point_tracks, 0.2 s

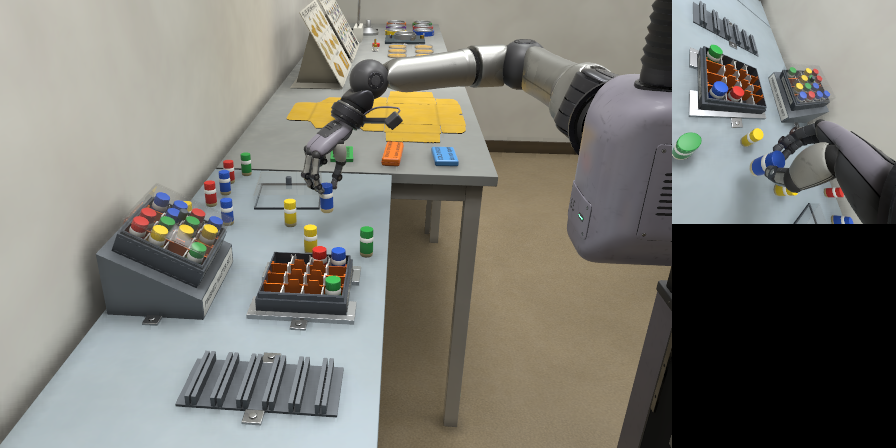R -17 -70 1118, 1 90 44, -87 23 -45, 17, tips 13 25 104, 20 55 105, 6 54 105, -9 36 47. Base. Camera 533, 0 -90 -43
0: (324.4, 119.5, 1.065)
1: (334.4, 182.2, 1.126)
2: (316.7, 186.2, 1.109)
3: (0.013, 0.025, 0.104)
4: (0.020, 0.055, 0.105)
5: (0.006, 0.054, 0.105)
6: (-0.009, 0.036, 0.047)
base: (0.000, 0.000, 0.000)

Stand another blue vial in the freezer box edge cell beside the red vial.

0: (312.1, 126.6, 1.003)
1: (319.0, 193.4, 1.060)
2: (308.4, 196.3, 1.049)
3: (0.014, 0.039, 0.100)
4: (0.019, 0.049, 0.103)
5: (0.005, 0.048, 0.102)
6: (-0.009, 0.035, 0.047)
